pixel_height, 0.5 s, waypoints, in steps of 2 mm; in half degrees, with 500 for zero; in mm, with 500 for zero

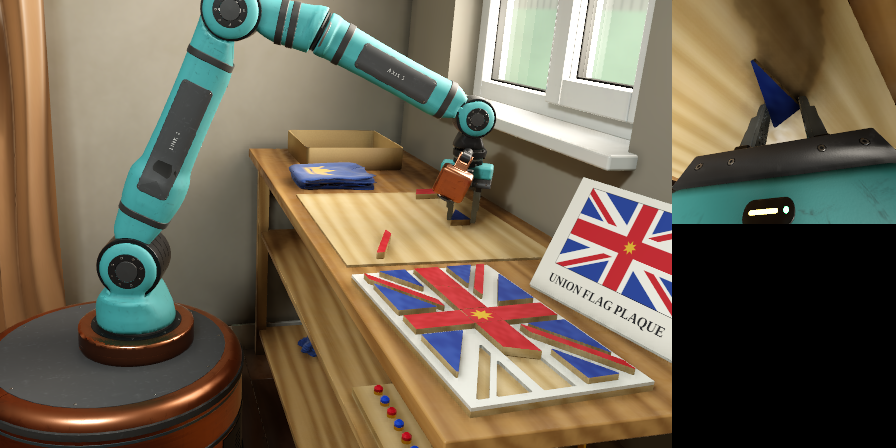R 305 425 1466, 0 100 0, 96 1 -27, 41. Camera 1202, 2 30 95, 100 -5 0

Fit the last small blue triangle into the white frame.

R464203407500499499490
